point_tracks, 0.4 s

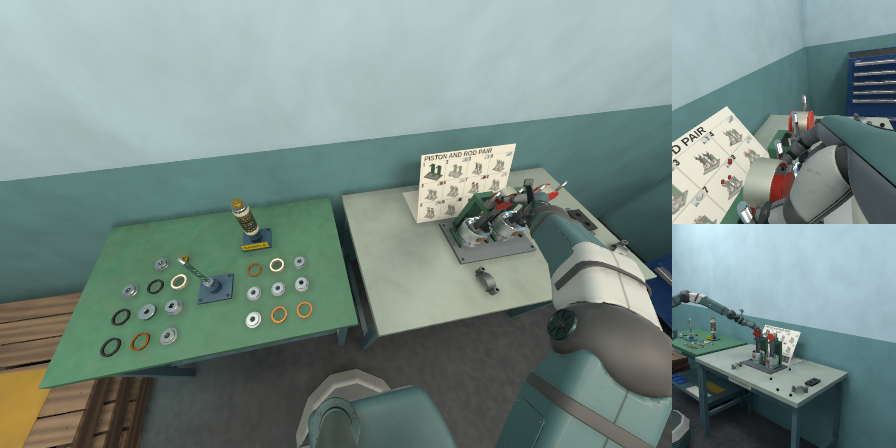R 575 -89 736, -15 -24 96, 98 -15 12, 33, tips 16 15 125, 15 80 125, 6 45 63. Base. Head 79 55. Camera 841, 0 -57 -82
0: (549.3, 201.4, 0.621)
1: (503.0, 197.0, 0.732)
2: (517.2, 194.9, 0.739)
3: (0.016, 0.015, 0.125)
4: (0.015, 0.080, 0.125)
5: (0.006, 0.045, 0.063)
base: (0.000, 0.000, 0.000)
head: (1.381, 0.961)

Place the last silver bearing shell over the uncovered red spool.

0: (544.1, 205.6, 0.636)
1: (501.6, 200.3, 0.748)
2: (511.7, 198.8, 0.753)
3: (0.017, 0.026, 0.123)
4: (0.016, 0.069, 0.124)
